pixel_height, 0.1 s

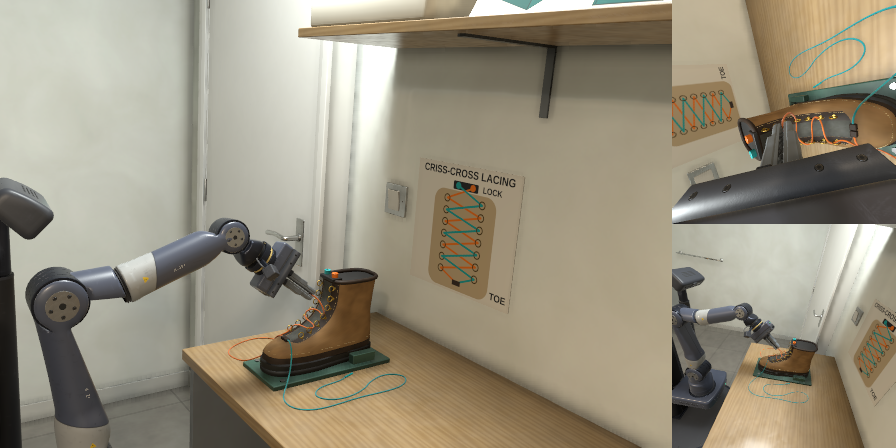R -35 445 1333, 74 60 31, -46 78 -43, 3. Base. Camera 642, 1 21 98, 100 -6 0

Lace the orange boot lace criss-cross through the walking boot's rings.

R307295184507513495497 B500500500
